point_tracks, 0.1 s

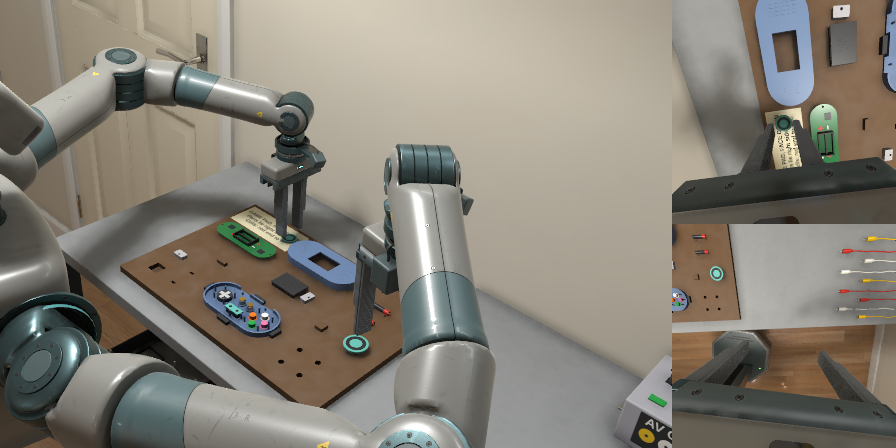R 76 166 991, -7 84 54, 58 47 -66, 128. L -99 4 1652, -6 84 54, -68 35 -64, 35. Base. Camera 945, 6 -84 -54
0: (405.9, 277.9, 0.927)
1: (359.7, 321.7, 1.040)
2: (433.9, 389.4, 0.942)
10: (290.1, 175.2, 1.587)
11: (278.7, 229.5, 1.634)
12: (297.6, 220.3, 1.669)
base: (0.000, 0.000, 0.000)

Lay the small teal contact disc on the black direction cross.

10: (290.7, 181.8, 1.595)
11: (277.8, 236.4, 1.639)
12: (299.6, 225.6, 1.680)
